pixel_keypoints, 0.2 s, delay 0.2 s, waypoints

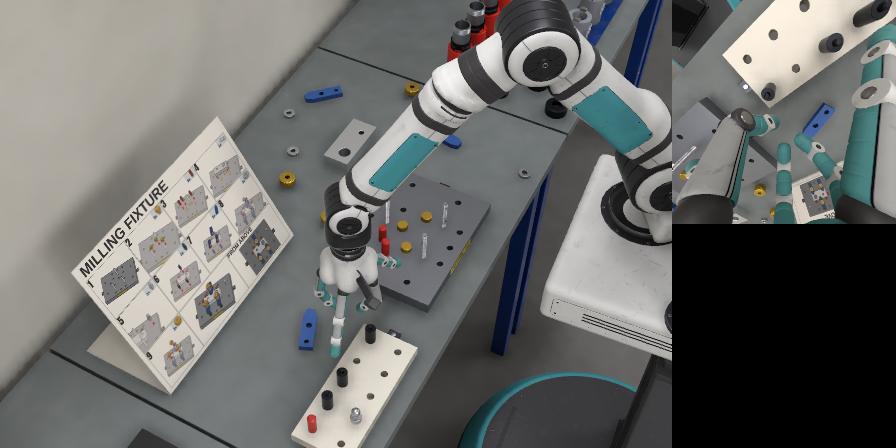R 24 137 1715, 3 64 76, -86 -38 35, 27, tips 0 -22 146, 113 -37 129, 13 18 146, -12 17 146, -110 -36 132. Base. Camera 1497, -2 -65 -76

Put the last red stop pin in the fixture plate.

R502583482516656481491636483t500500500i499500501m500500500r500500500l496499496 B500500500
